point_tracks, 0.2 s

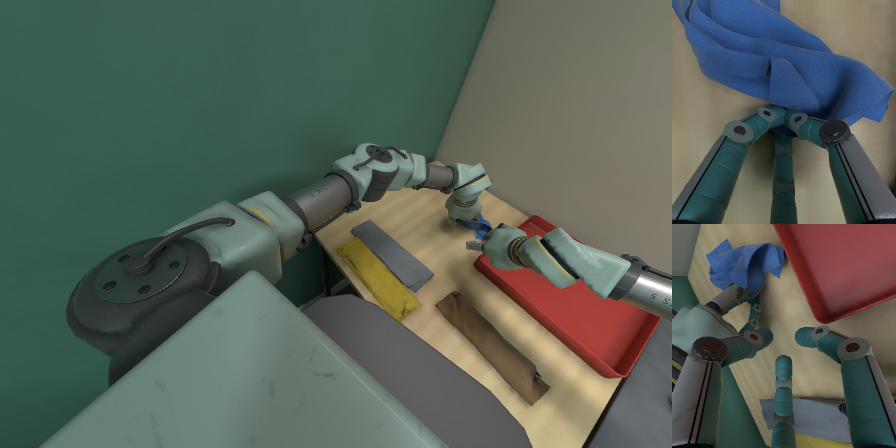R 389 54 590, 14 0 99, -48 87 7, 25, tips 0 -21 147, 18 11 147, -18 10 147. L 415 -15 749, 38 38 84, 85 22 -48, 0, tips 0 7 148, 7 -2 149, -8 -5 149. Base. Camera 591, 0 -64 -77
0: (512.0, 248.6, 0.471)
1: (487.3, 236.0, 0.589)
2: (478.2, 250.9, 0.592)
3: (0.000, -0.021, 0.147)
4: (0.018, 0.011, 0.147)
5: (-0.018, 0.010, 0.147)
10: (462.6, 202.3, 0.648)
11: (462.4, 219.3, 0.744)
12: (455.7, 218.0, 0.754)
13: (0.000, 0.007, 0.148)
14: (0.007, -0.002, 0.149)
15: (-0.008, -0.005, 0.149)
base: (0.000, 0.000, 0.000)

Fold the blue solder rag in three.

0: (512.1, 248.6, 0.471)
1: (487.4, 236.0, 0.589)
2: (478.2, 250.9, 0.592)
10: (465.0, 198.1, 0.635)
11: (464.5, 215.9, 0.732)
12: (457.7, 214.7, 0.741)
13: (0.000, -0.002, 0.144)
14: (-0.006, 0.004, 0.142)
15: (0.004, 0.003, 0.142)
